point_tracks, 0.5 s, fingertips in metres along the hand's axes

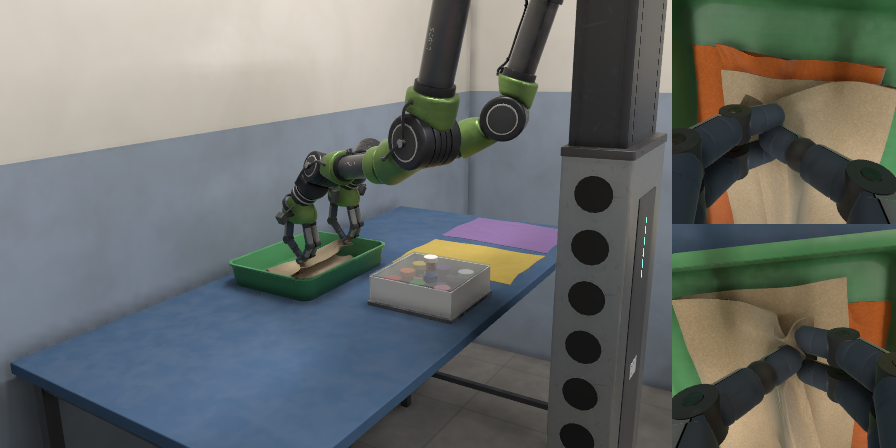R 18 33 1734, -2 96 30, 81 19 -56, 0, tips 0 2 142, 12 14 145, -12 15 146. L -88 78 1574, -2 96 29, -80 -19 56, 0, tips 0 -6 140, 12 -8 144, -12 -9 144. Base. Camera 555, -3 -97 -26
0: (342.7, 191.4, 1.699)
1: (338.7, 234.6, 1.740)
2: (344.8, 236.1, 1.728)
3 thumb: (0.000, 0.002, 0.142)
4 index: (0.012, 0.014, 0.145)
5 middle: (-0.012, 0.015, 0.146)
10: (298.5, 207.5, 1.539)
11: (295.1, 254.6, 1.580)
12: (301.5, 256.4, 1.569)
13 thumb: (0.000, -0.006, 0.140)
14 index: (0.012, -0.008, 0.144)
15 middle: (-0.012, -0.009, 0.144)
base: (0.000, 0.000, 0.000)

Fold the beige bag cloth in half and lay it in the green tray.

0: (349.2, 203.8, 1.699)
1: (347.2, 247.4, 1.736)
2: (353.4, 248.5, 1.724)
3 thumb: (0.000, 0.018, 0.132)
4 index: (0.012, 0.001, 0.139)
5 middle: (-0.012, -0.001, 0.139)
10: (306.0, 221.5, 1.538)
11: (304.8, 269.2, 1.575)
12: (311.3, 270.6, 1.563)
13 thumb: (0.000, -0.017, 0.133)
14 index: (0.012, 0.002, 0.138)
15 middle: (-0.012, 0.004, 0.138)
